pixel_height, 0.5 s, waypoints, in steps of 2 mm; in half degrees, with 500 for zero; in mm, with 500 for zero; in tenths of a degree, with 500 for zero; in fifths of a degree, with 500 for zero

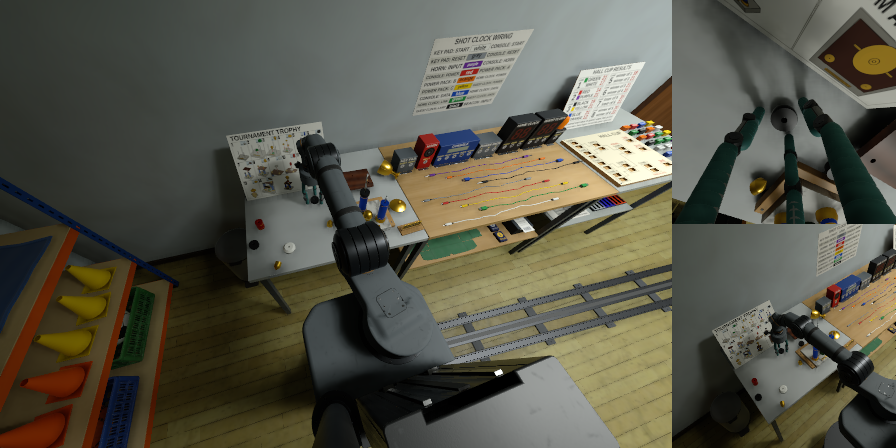R -104 835 707, 0 100 0, 1 0 100, 61. Base. Head -17 56. Camera 1614, 0 83 56, 100 0 0

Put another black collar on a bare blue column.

R314198389500500500475 B500500500
